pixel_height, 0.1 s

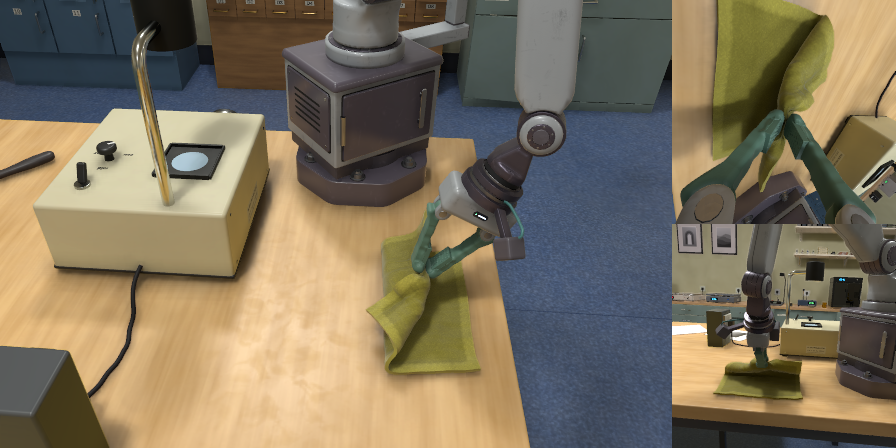R 114 500 565, -47 88 2, -88 -47 3, 3. Camera 578, 0 61 79, 100 0 0

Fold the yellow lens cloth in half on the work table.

R435270063499500511502
